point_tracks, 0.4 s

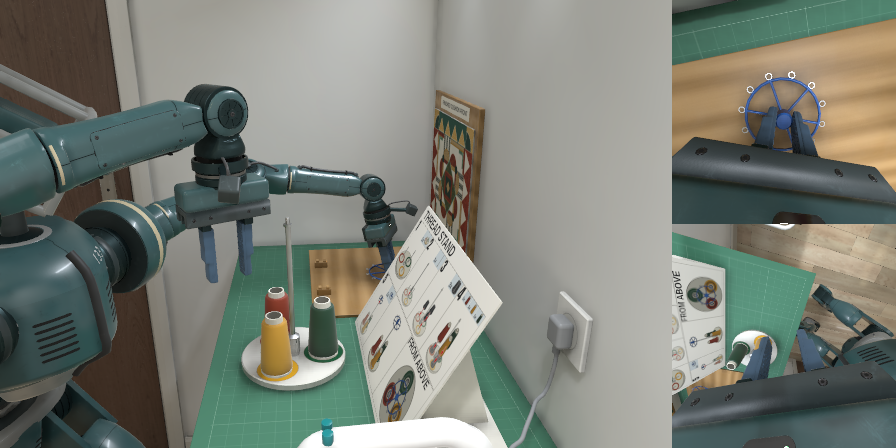R -144 60 735, 1 94 33, -86 18 -48, 36. L 137 106 1389, 25 94 25, -35 33 -88, 21. Base. Camera 605, -1 -94 -33
0: (220.6, 180.7, 0.695)
1: (247.4, 263.0, 0.748)
2: (207.4, 272.2, 0.722)
10: (378.3, 220.4, 1.359)
11: (387.2, 268.1, 1.371)
12: (391.4, 261.7, 1.407)
base: (0.000, 0.000, 0.000)

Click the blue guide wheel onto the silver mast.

0: (220.6, 180.6, 0.695)
1: (247.5, 263.0, 0.748)
2: (207.5, 272.1, 0.721)
10: (370.9, 195.3, 1.305)
11: (380.8, 244.4, 1.321)
12: (384.4, 239.8, 1.348)
